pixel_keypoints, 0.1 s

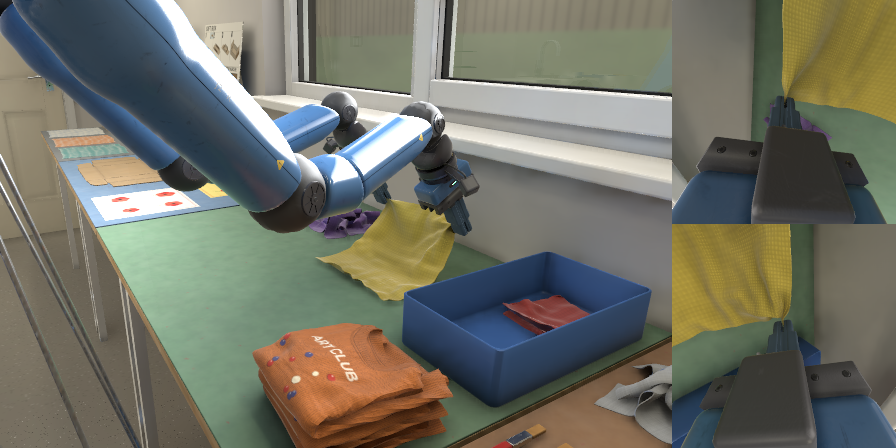R 230 4 981, 42 73 53, 73 -63 28, 2. L 102 -61 1174, 43 73 53, -72 63 -28, 2. Base. Camera 1209, 0 -95 -32

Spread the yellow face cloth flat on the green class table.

R606440511624517512630508510 L526404509546470510552464508 B500500500
